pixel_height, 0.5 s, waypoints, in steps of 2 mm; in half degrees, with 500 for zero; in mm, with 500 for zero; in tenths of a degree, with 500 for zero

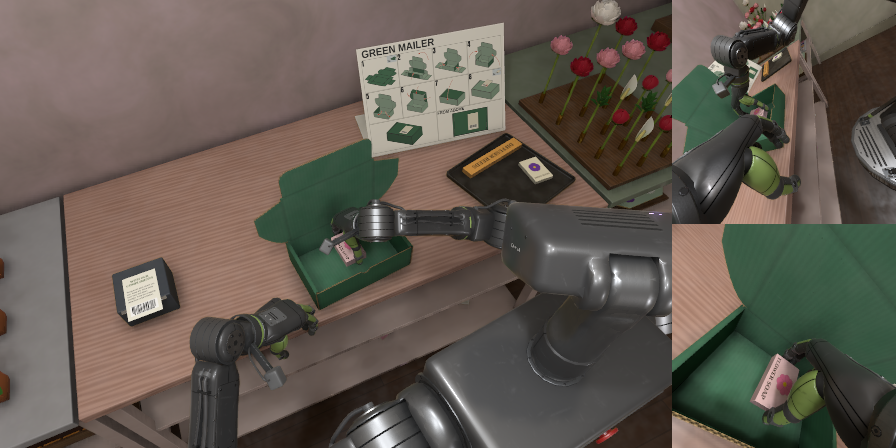R -22 910 622, 2 100 1, -47 0 88, 76, tips 15 -1 125, 24 90 126, 6 89 125, -10 42 56, -22 42 51. L -125 847 359, 6 100 4, -67 7 -74, 50, tips 15 -14 124, 24 -79 125, 7 -79 125, -10 -41 66, -21 -39 59. Base. Camera 1806, -5 80 60, 100 6 0

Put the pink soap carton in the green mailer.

R349256420499498500485t500509501i500498501m500493499r500501500l501499501 L296339479500500500499t500500500i499500500m500500500r500500500l500499499 B500501500
